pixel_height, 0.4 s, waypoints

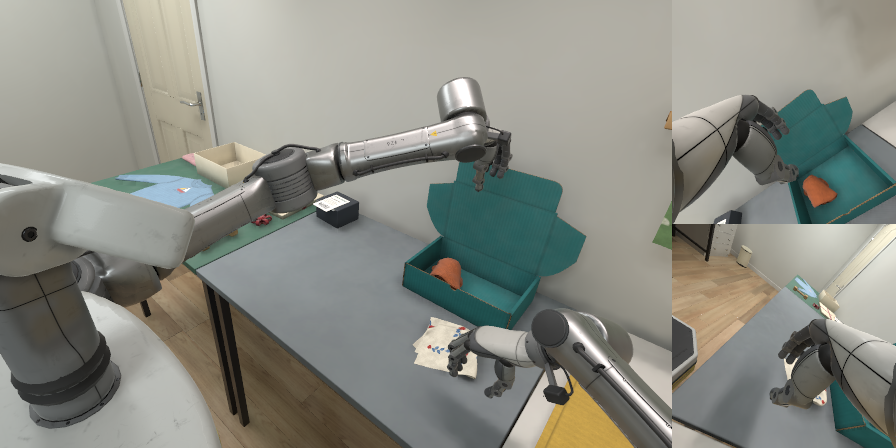R 259 610 468, -10 99 9, -72 -14 67, 49, tips 13 18 134, 25 84 135, 7 83 135, -12 84 131. L 342 345 785, 15 98 14, -72 20 -67, 52, tips 13 -17 134, 25 -84 135, 7 -85 135, -12 -85 131. Base. Camera 724, 0 51 86, 100 -1 0

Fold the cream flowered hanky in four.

R472379117500500500501t500499500i500501500r500500500 L488176384500500500501t500500500i500500500m500500500r500500500 B500500500
